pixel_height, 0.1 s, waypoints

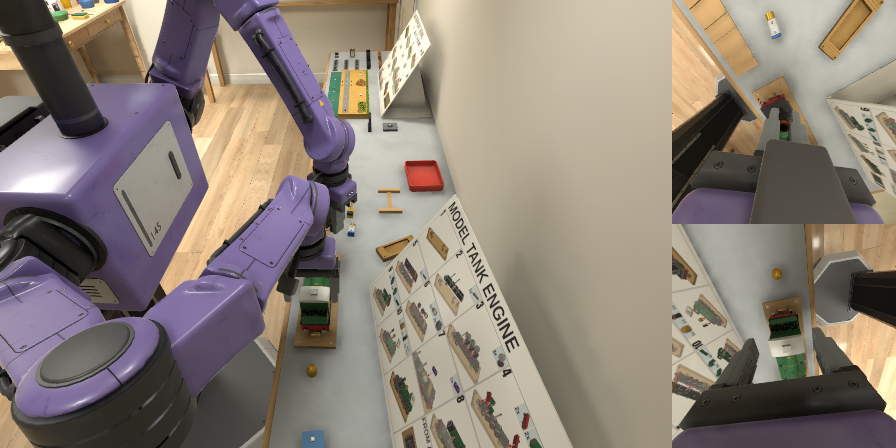R -63 563 413, 0 100 -1, -100 0 4, 76. L -24 564 596, 0 100 -1, 75 0 -66, 16. Base. Camera 701, -2 69 73, 100 3 0

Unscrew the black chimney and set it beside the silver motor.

R314293096500499500500 L365202125500501500484 B501500500
